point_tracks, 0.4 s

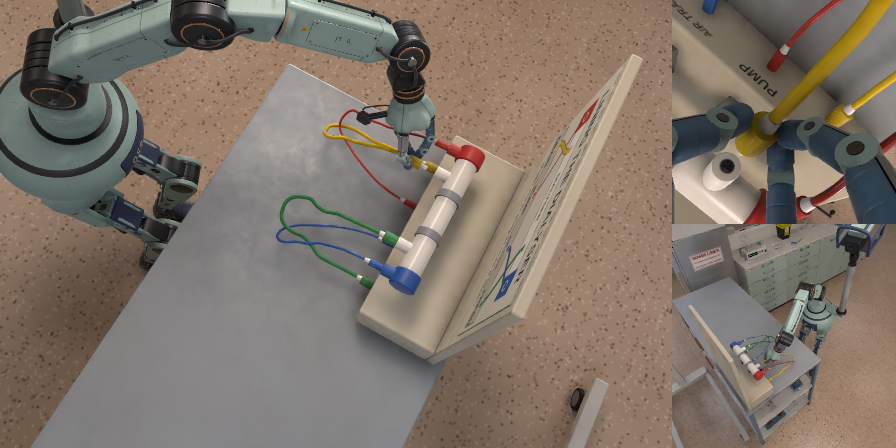R 156 -142 1348, 14 66 74, 39 -72 57, 10, tips 0 -30 145, 3 1 145, -6 1 147. Base. Camera 1393, 7 -30 -95
0: (408.7, 106.2, 1.259)
1: (409.6, 157.7, 1.340)
2: (414.4, 148.0, 1.357)
3: (0.000, -0.030, 0.145)
4: (0.003, 0.001, 0.145)
5: (-0.006, 0.001, 0.147)
base: (0.000, 0.000, 0.000)

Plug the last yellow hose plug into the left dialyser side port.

0: (412.9, 106.7, 1.252)
1: (413.4, 162.1, 1.326)
2: (421.2, 145.6, 1.354)
3: (0.000, -0.003, 0.133)
4: (-0.028, -0.016, 0.114)
5: (0.030, -0.017, 0.112)
